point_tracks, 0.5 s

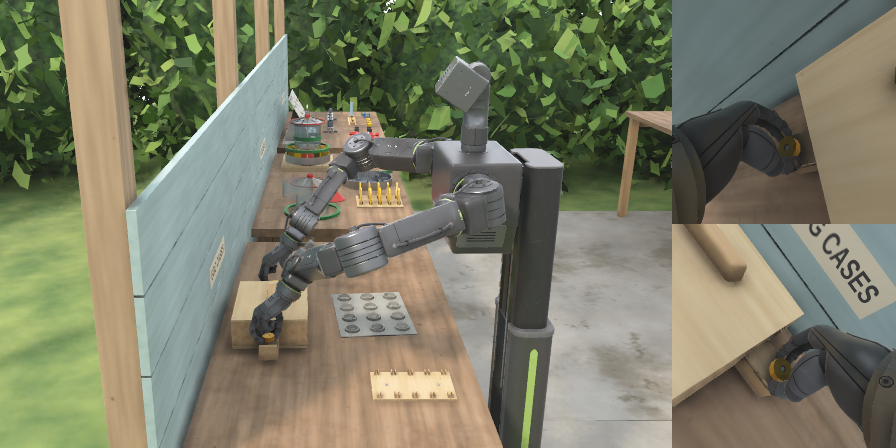R -177 173 2078, 1 94 33, -95 12 -30, 28, tips 12 19 104, 20 59 105, 5 59 105, -8 34 55, -18 33 49. L -169 277 1759, 1 95 32, 93 -12 33, 28, tips 13 -18 105, 20 -59 105, 5 -59 105, -8 -34 55, -18 -33 50. Base. Camera 882, 0 -95 -32
0: (272.7, 243.7, 2.038)
1: (282.4, 280.9, 2.085)
2: (266.4, 283.2, 2.071)
3: (0.012, 0.019, 0.104)
4: (0.020, 0.059, 0.105)
5: (0.005, 0.059, 0.105)
6: (-0.008, 0.034, 0.055)
7: (-0.018, 0.033, 0.049)
10: (264.7, 290.4, 1.720)
11: (276.0, 333.1, 1.767)
12: (257.1, 336.5, 1.750)
13: (0.013, -0.018, 0.105)
14: (0.020, -0.059, 0.105)
15: (0.005, -0.059, 0.105)
16: (-0.008, -0.034, 0.055)
17: (-0.018, -0.033, 0.050)
base: (0.000, 0.000, 0.000)

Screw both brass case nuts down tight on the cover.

0: (272.6, 242.7, 2.038)
1: (277.9, 281.6, 2.074)
2: (269.3, 280.9, 2.079)
3: (0.017, 0.057, 0.086)
4: (0.018, 0.038, 0.097)
5: (0.004, 0.040, 0.097)
6: (-0.008, 0.034, 0.053)
7: (-0.017, 0.033, 0.048)
10: (265.1, 290.0, 1.721)
11: (272.2, 335.0, 1.757)
12: (261.2, 334.1, 1.761)
13: (0.014, -0.041, 0.097)
14: (0.018, -0.048, 0.102)
15: (0.005, -0.048, 0.101)
16: (-0.008, -0.034, 0.053)
17: (-0.018, -0.033, 0.048)
